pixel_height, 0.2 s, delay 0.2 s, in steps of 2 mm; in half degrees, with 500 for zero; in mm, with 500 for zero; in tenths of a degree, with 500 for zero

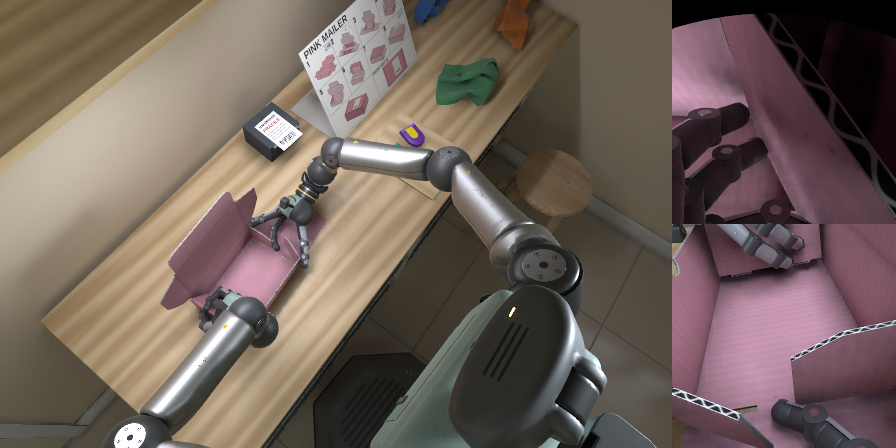R -104 1147 438, -52 40 -75, -80 7 59, 126, tips 0 -96 132, 23 88 140, 0 101 131, -23 -3 141. L -243 1134 277, -59 72 38, -55 -2 -83, 28, tips 0 27 147, 23 -31 150, 0 -18 149, -23 17 106. Base. Camera 1999, 5 91 40, 100 -5 0

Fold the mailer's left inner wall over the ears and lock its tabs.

R273246422500500499500t500500500i500499501m500500500r500506504 L214306425500500499482t500504499i500520496m500515496r500503503 B500500499
